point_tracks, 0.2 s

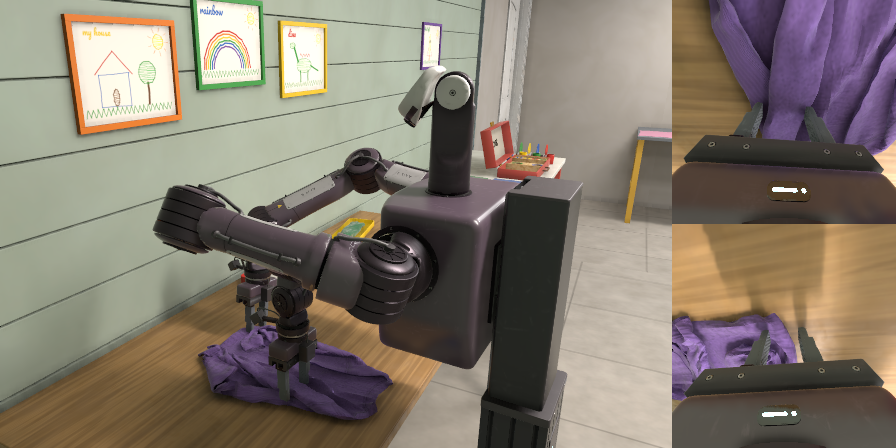R -209 264 1427, -6 97 22, 52 -16 84, 40. L -89 345 1160, 0 95 30, 52 -26 82, 60. Base. Camera 1486, 0 -95 -31
0: (256.6, 280.2, 1.400)
1: (248.0, 327.4, 1.402)
2: (262.6, 320.1, 1.452)
10: (292.1, 334.7, 1.124)
11: (304.1, 375.7, 1.193)
12: (282.2, 394.6, 1.127)
base: (0.000, 0.000, 0.000)

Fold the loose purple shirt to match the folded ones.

0: (256.5, 281.3, 1.401)
1: (247.9, 328.5, 1.402)
2: (262.6, 321.2, 1.452)
10: (292.1, 334.7, 1.123)
11: (304.0, 375.7, 1.193)
12: (282.2, 394.6, 1.127)
